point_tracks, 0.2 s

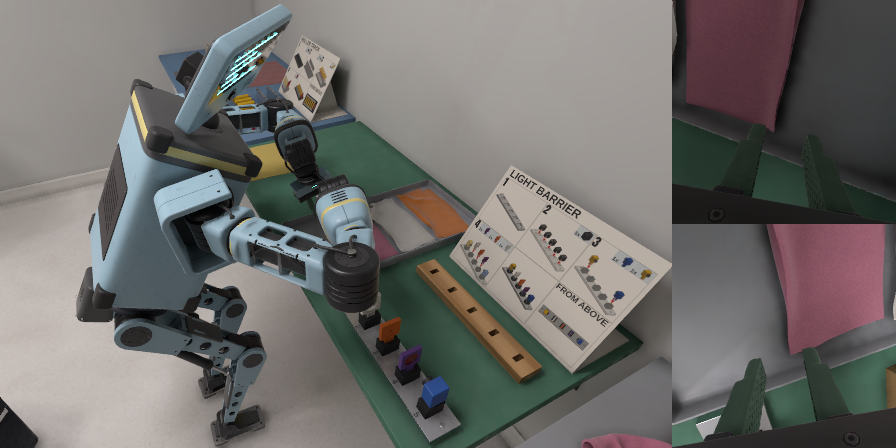R 47 68 1136, 23 69 68, 87 -47 18, 32. L -47 -48 1284, 24 68 69, -85 49 -19, 32. Base. Camera 830, 0 -78 -62
0: (342.6, 217.0, 1.055)
1: (344.1, 253.0, 1.131)
2: (360.7, 243.7, 1.141)
10: (308.5, 177.5, 1.201)
11: (312.1, 211.4, 1.279)
12: (326.9, 203.2, 1.289)
base: (0.000, 0.000, 0.000)

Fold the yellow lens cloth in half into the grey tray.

0: (344.2, 204.3, 1.043)
1: (340.7, 243.2, 1.115)
2: (359.5, 234.4, 1.130)
10: (309.4, 166.2, 1.189)
11: (308.9, 202.6, 1.262)
12: (325.7, 194.8, 1.277)
